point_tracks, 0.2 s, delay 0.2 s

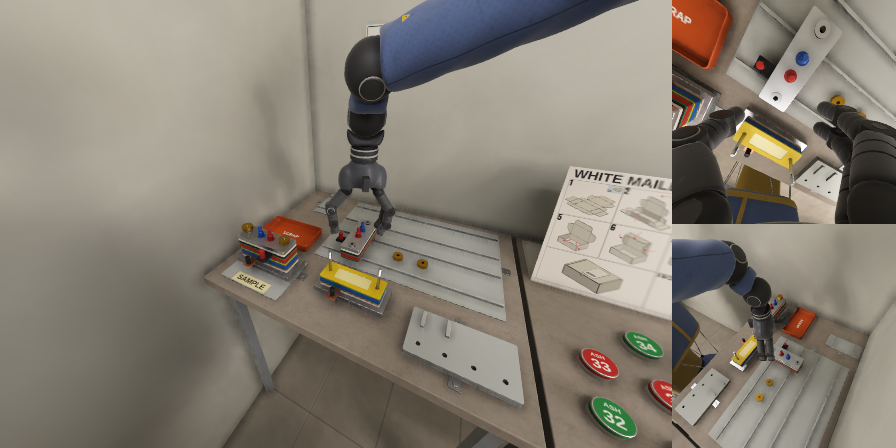R 61 5 614, 0 83 56, 100 -4 6, 95, tips 0 -64 177, 15 53 178, -15 53 178. Base. Head 7 34. Camera 471, 0 -83 -56
0: (361.1, 182.6, 0.547)
1: (336.5, 225.8, 0.611)
2: (379.8, 224.0, 0.618)
3: (0.000, -0.064, 0.177)
4: (0.015, 0.053, 0.178)
5: (-0.015, 0.053, 0.178)
base: (0.000, 0.000, 0.000)
head: (0.117, 0.593)

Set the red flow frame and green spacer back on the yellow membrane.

0: (362.6, 182.2, 0.608)
1: (344.9, 216.8, 0.692)
2: (375.3, 224.7, 0.659)
3: (0.000, -0.050, 0.177)
4: (0.015, 0.045, 0.178)
5: (-0.015, 0.045, 0.178)
